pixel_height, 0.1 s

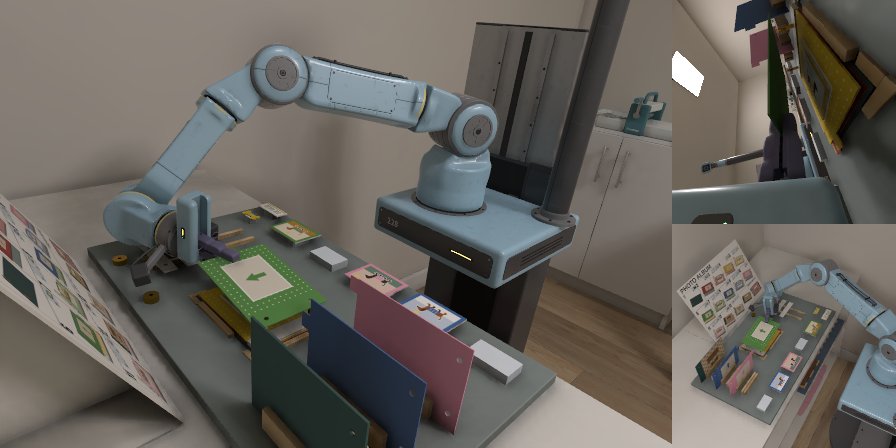R -135 338 600, 87 11 -48, -8 99 9, 1. Base. Camera 410, 3 41 91, 100 -6 0

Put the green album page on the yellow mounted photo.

R228260070500500500499
